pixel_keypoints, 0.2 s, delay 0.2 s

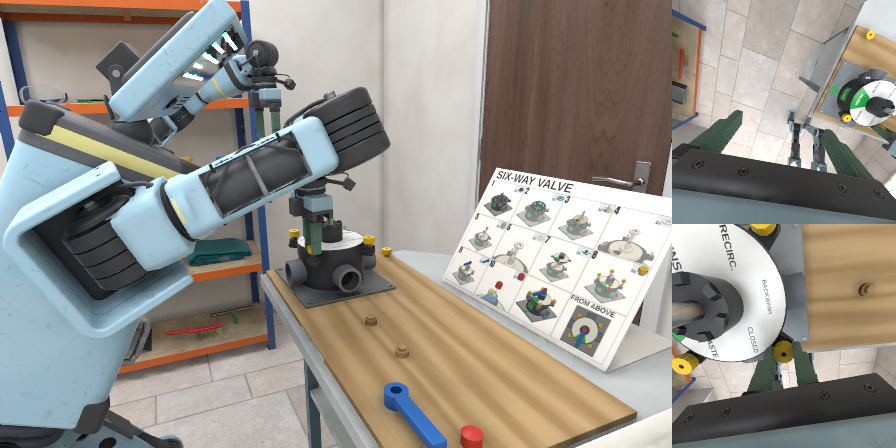R -50 50 962, 2 96 28, 48 24 -85, 24. L -188 -248 1229, 3 96 28, 48 23 -85, 110. Base. Camera 442, -3 -96 -28

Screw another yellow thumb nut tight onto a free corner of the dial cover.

R475452500477530491478535510 L429298500 B500500500
